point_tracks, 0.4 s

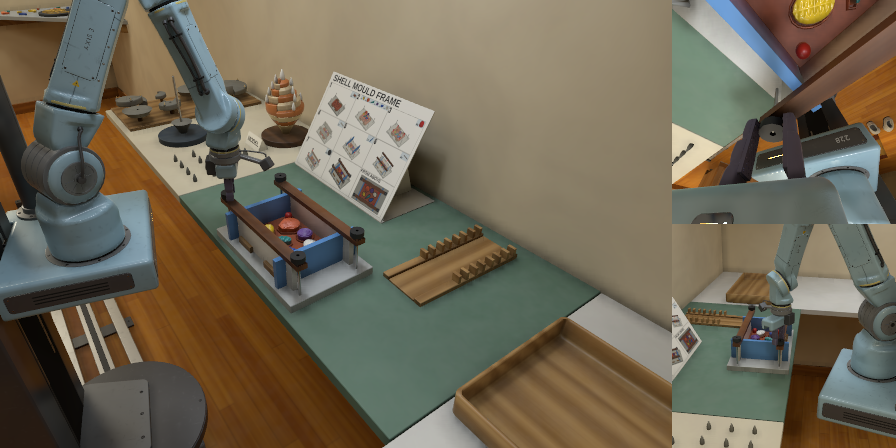R -243 -68 1090, -2 84 55, 12 55 -83, 27. Base. Camera 657, 0 -84 -55
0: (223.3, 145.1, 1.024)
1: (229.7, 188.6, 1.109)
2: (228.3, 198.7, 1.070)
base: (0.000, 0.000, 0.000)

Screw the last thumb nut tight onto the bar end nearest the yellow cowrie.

0: (223.1, 144.6, 1.029)
1: (224.5, 186.3, 1.119)
2: (231.4, 198.9, 1.073)
